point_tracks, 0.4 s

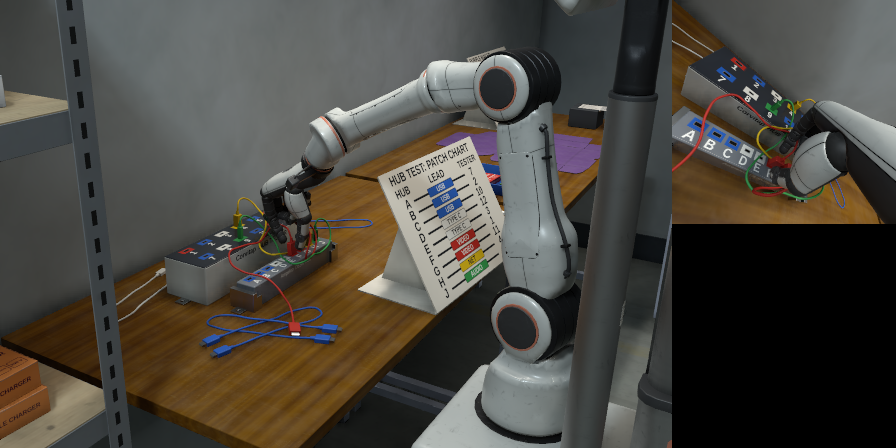R -96 31 1581, 9 87 49, -77 -25 59, 13, tips 21 43 177, 22 93 178, 8 62 106, -14 58 94, -31 56 85. Base. Camera 1560, 1 -93 -36
0: (283.2, 187.7, 1.523)
1: (295.8, 239.8, 1.572)
2: (284.3, 235.7, 1.591)
3: (0.021, 0.043, 0.177)
4: (0.022, 0.093, 0.178)
5: (0.008, 0.062, 0.106)
6: (-0.014, 0.058, 0.094)
7: (-0.031, 0.056, 0.085)
base: (0.000, 0.000, 0.000)

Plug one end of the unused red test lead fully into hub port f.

0: (278.3, 167.2, 1.499)
1: (291.1, 220.8, 1.547)
2: (279.9, 217.0, 1.566)
4: (0.020, 0.091, 0.178)
5: (0.009, 0.061, 0.106)
7: (-0.030, 0.056, 0.085)
